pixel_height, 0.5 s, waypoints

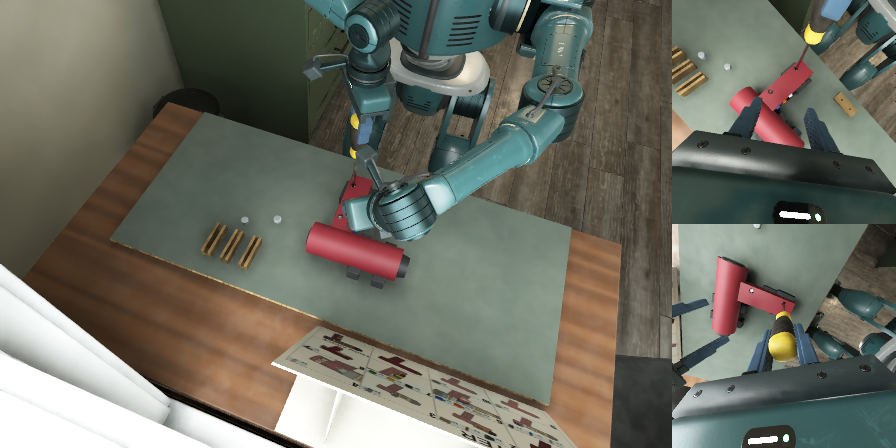R 64 615 584, -1 100 -1, -27 0 96, 28. L 75 669 458, -17 79 59, 96 0 27, 60. Base. Camera 839, 3 85 53, 100 -3 0

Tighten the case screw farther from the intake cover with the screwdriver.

R359126233500550501490 L365205170 B500500500
